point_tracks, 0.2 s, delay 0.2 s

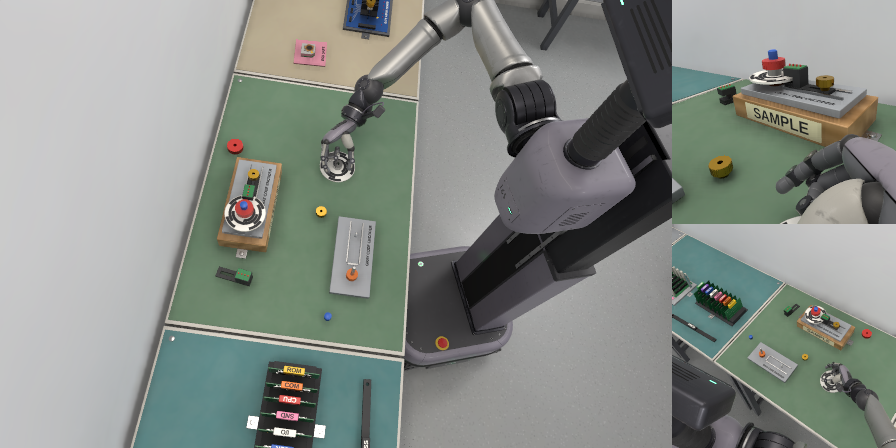R 6 -137 1171, 11 97 22, -98 14 -16, 27, tips 13 12 104, 12 66 105, 5 37 62, -8 34 55. Base. Camera 1894, 9 -42 -90
0: (332.1, 116.4, 1.144)
1: (346.7, 165.4, 1.175)
2: (328.1, 167.8, 1.167)
3: (0.013, 0.012, 0.104)
4: (0.012, 0.066, 0.105)
5: (0.005, 0.037, 0.062)
6: (-0.008, 0.034, 0.055)
base: (0.000, 0.000, 0.000)

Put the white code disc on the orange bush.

0: (329.2, 94.6, 1.183)
1: (343.2, 142.7, 1.210)
2: (325.3, 144.7, 1.202)
3: (0.013, 0.013, 0.104)
4: (0.012, 0.067, 0.105)
